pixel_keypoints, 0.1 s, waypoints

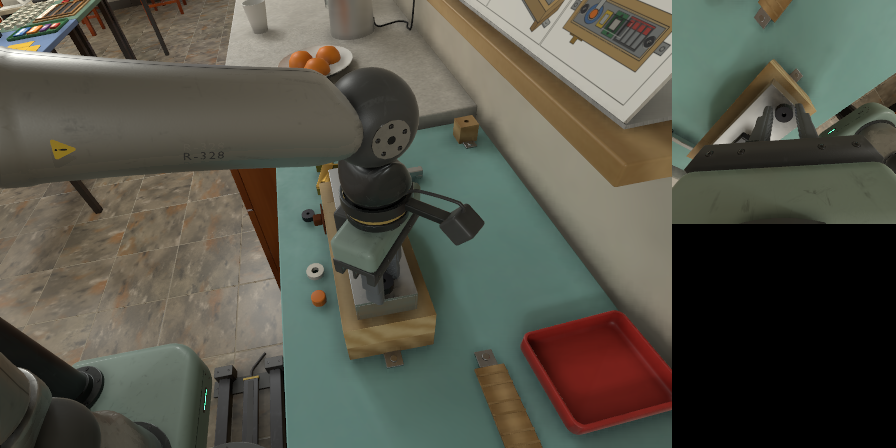R 57 69 471, 13 69 71, -52 66 -54, 32. Camera 524, -13 -69 -71

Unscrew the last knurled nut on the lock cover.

R540478501563569485528599517
